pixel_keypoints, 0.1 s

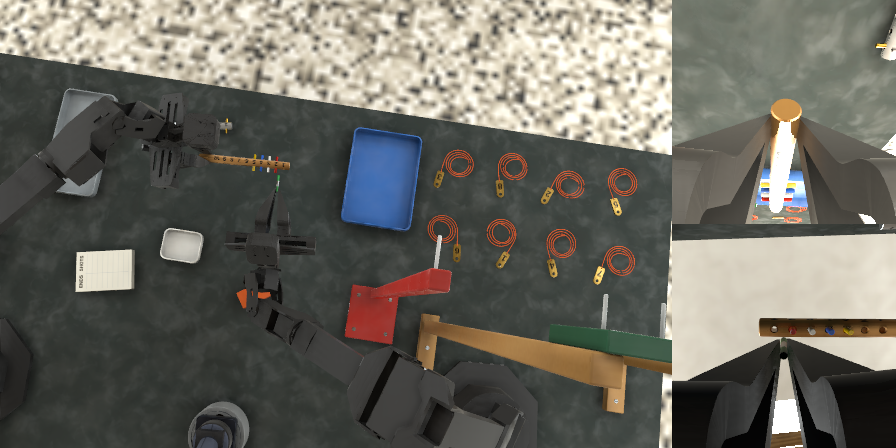R -104 -53 877, 6 -96 28, -100 -6 2, 4. L -227 -118 878, 41 16 90, 8 -99 14, 13. Camera 965, 0 -16 -99

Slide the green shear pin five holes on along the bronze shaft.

R434553500445454500435453500 L321367500372387500370411501
